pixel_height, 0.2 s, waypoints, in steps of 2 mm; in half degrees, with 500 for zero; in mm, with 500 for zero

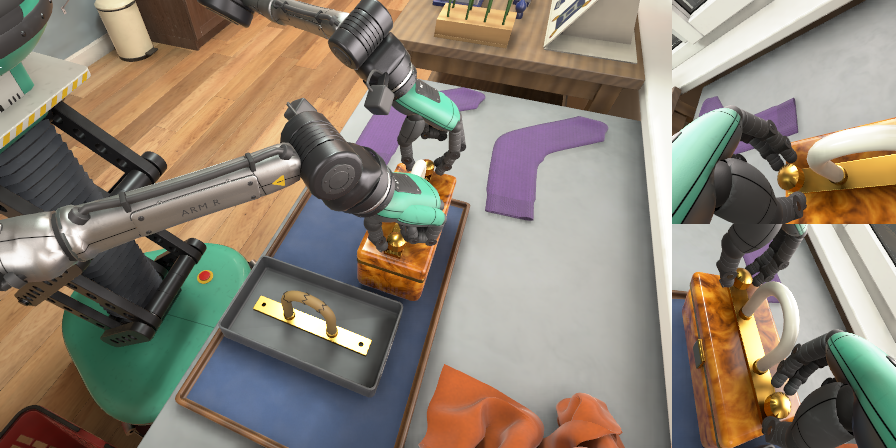R 68 422 319, 0 100 0, 90 0 43, 28, tips 15 25 124, 24 68 125, 6 69 126, -10 40 64, -21 39 58. L 127 423 461, 0 100 -1, -100 0 2, 28, tips 15 -26 124, 24 -69 126, 6 -69 125, -10 -40 63, -22 -40 57. Camera 1270, -2 78 63, 100 3 0

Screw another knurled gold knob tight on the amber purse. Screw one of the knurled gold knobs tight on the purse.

R396236424501491500491t500505500i500497500m500494500r500500502l500500502 L426162424501486500491t500495500i500506500m500503500r500500503l501500502
